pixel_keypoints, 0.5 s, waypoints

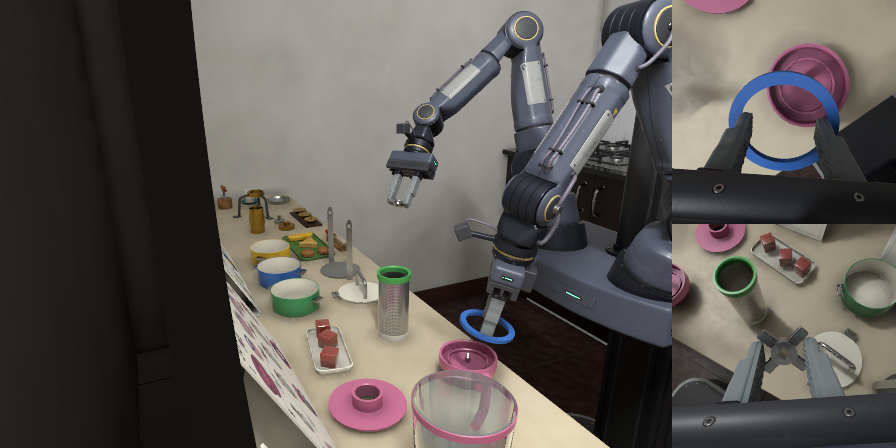R 150 -57 1177, -36 90 -26, -81 -16 56, 33. L 263 165 853, -19 91 36, 34 -29 90, 53. Base. Camera 572, -3 -95 -31

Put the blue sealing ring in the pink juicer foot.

R578398501571465502553461499 L636580571635655560628687561 B500500500
